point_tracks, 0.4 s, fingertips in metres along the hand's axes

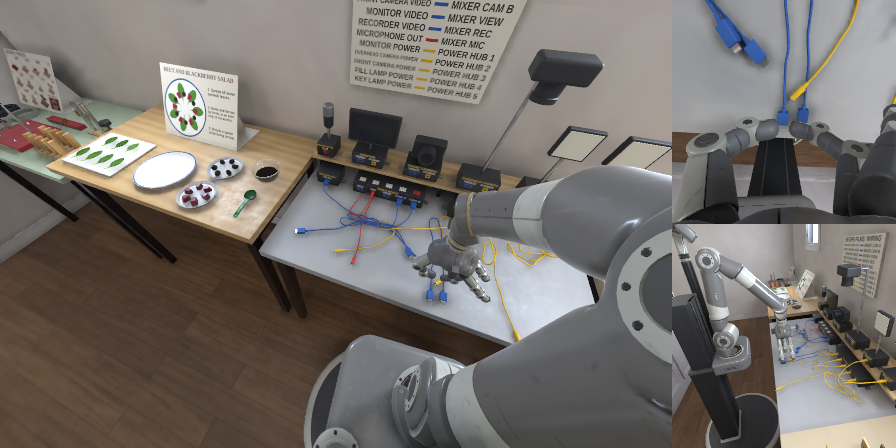R 293 155 676, 5 63 78, 95 21 -23, 12, tips 0 -19 158, 30 125 157, 0 17 160, -30 122 159. Base. Head 16 52. Camera 701, 0 -62 -79
0: (450.2, 254.9, 0.583)
1: (430.5, 275.2, 0.679)
2: (442.0, 278.1, 0.672)
3 thumb: (0.000, -0.019, 0.158)
4 index: (0.030, 0.125, 0.157)
5 middle: (0.000, 0.017, 0.160)
6 ring: (-0.030, 0.122, 0.159)
base: (0.000, 0.000, 0.000)
head: (0.281, 0.906)

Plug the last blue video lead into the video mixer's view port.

0: (448.4, 258.1, 0.593)
1: (429.3, 277.6, 0.690)
2: (440.7, 280.5, 0.683)
3 thumb: (0.000, -0.018, 0.158)
4 index: (0.030, 0.124, 0.157)
5 middle: (0.000, 0.016, 0.160)
6 ring: (-0.030, 0.126, 0.156)
head: (0.282, 0.906)
